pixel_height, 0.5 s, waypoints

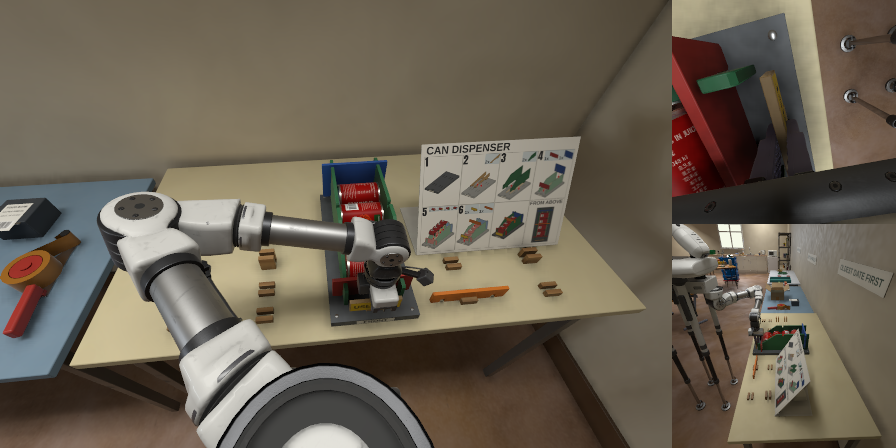R 90 600 295, 0 100 0, 10 0 -100, 8. Base. Head -5 48. Camera 650, 0 74 67, 100 0 0

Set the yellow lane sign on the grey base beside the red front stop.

R374304043500500500530 E500500
